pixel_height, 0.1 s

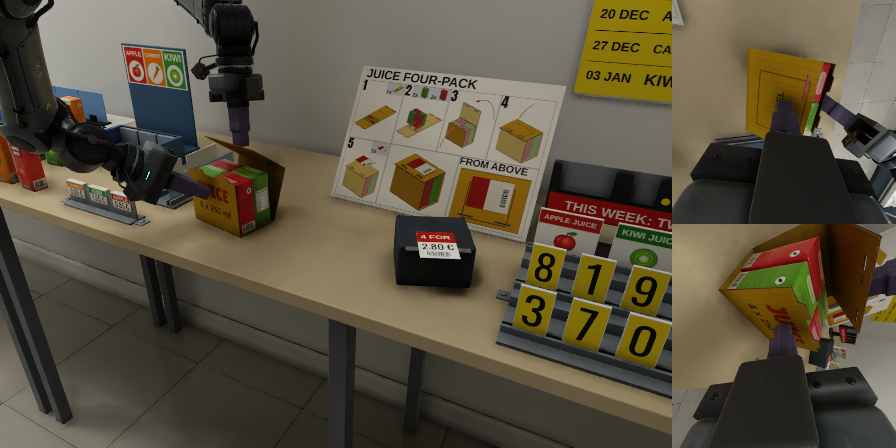R -250 373 844, 75 53 39, 47 -85 24, 0. L -183 297 918, 3 98 -21, -63 -14 -77, 0. Base. Camera 458, 0 46 89, 100 -1 0

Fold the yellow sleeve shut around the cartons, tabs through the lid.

R201190084500500500501 L229146154500499495500 B500500500
